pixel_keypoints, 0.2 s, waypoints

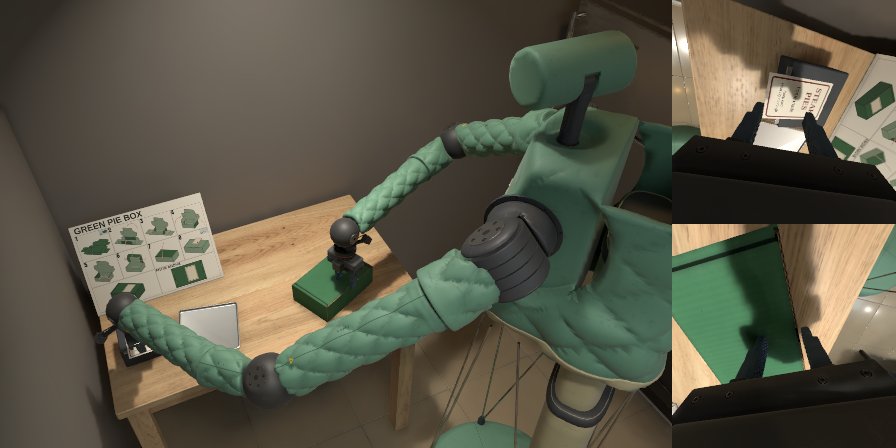R 32 181 1880, 3 75 66, 75 42 -51, 47. L -563 331 1685, -9 53 84, -39 -80 46, 55. Base. Camera 1466, -3 -75 -66

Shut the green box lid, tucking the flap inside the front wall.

R508539499502572497516585500 L296646500
